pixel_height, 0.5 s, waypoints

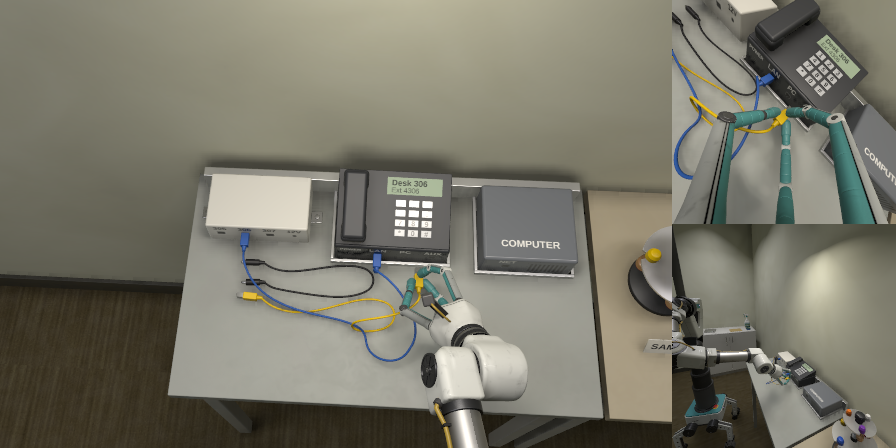R 135 1181 401, -26 67 69, 94 2 33, 10, tips 0 -12 200, 8 5 200, -8 9 198. Base. Camera 1248, -1 92 40, 100 1 0

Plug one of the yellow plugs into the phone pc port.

R405283044500501500490t500512496i491495497m511488494 B500500500
